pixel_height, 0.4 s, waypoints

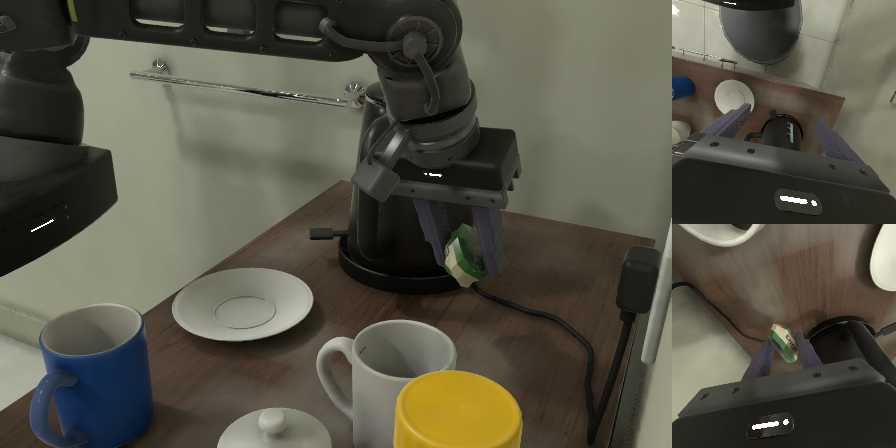R 128 297 578, 29 90 34, -85 8 52, 38. L -78 121 812, 0 100 0, 47 0 88, 110. Camera 397, 0 42 91, 100 0 0

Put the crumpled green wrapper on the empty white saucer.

R328270084499492500498 L268028276500500500500
